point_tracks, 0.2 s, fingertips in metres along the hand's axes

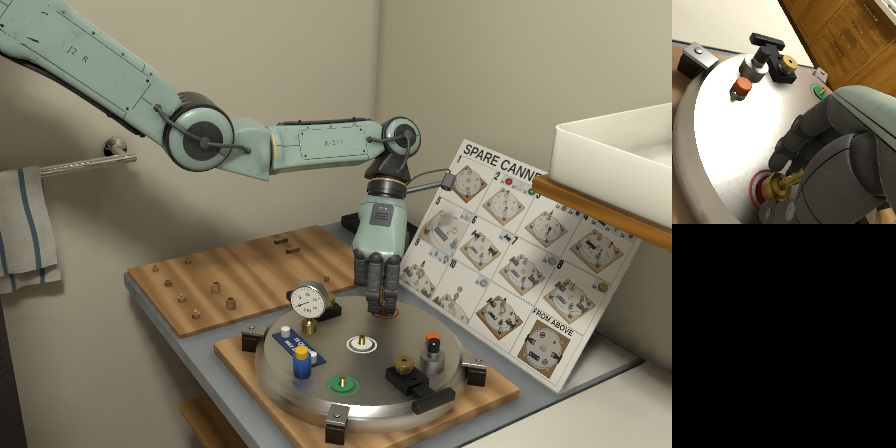R 81 122 1233, -3 91 41, -23 40 -89, 27, tips 19 32 148, 31 79 150, 7 78 150, -13 51 68. Base. Camera 696, 3 -91 -41
0: (388.8, 231.1, 1.183)
1: (386.7, 290.5, 1.254)
2: (381.8, 304.4, 1.212)
3 thumb: (0.019, 0.032, 0.148)
4 index: (0.031, 0.079, 0.150)
5 middle: (0.007, 0.078, 0.150)
6 ring: (-0.013, 0.051, 0.068)
base: (0.000, 0.000, 0.000)

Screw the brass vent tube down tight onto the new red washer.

0: (387.7, 231.3, 1.183)
1: (382.2, 289.8, 1.256)
2: (385.2, 305.6, 1.209)
3 thumb: (0.019, 0.031, 0.148)
4 index: (0.031, 0.081, 0.150)
5 middle: (0.008, 0.080, 0.150)
6 ring: (-0.013, 0.048, 0.076)
base: (0.000, 0.000, -0.001)
